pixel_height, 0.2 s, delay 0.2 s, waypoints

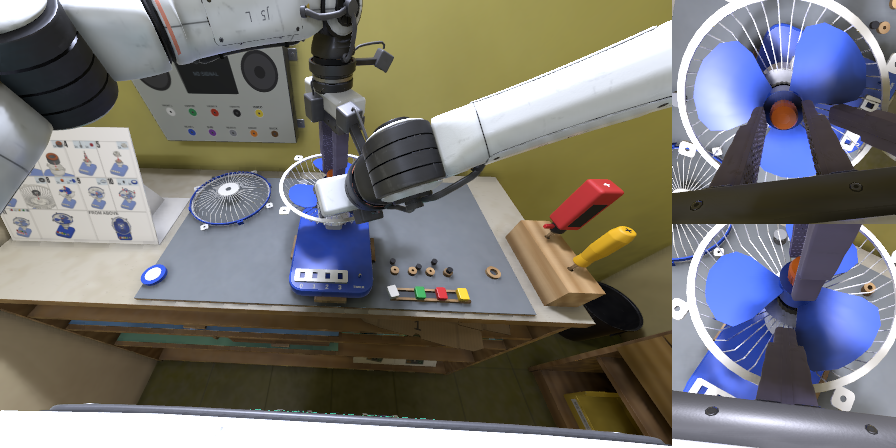R 8 322 326, -20 79 58, 95 0 32, 0. L -5 292 396, 0 100 -1, 46 -1 -89, 39. Camera 489, 0 76 65, 100 0 0

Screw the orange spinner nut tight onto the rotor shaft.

R339205168 L332172198500399501500
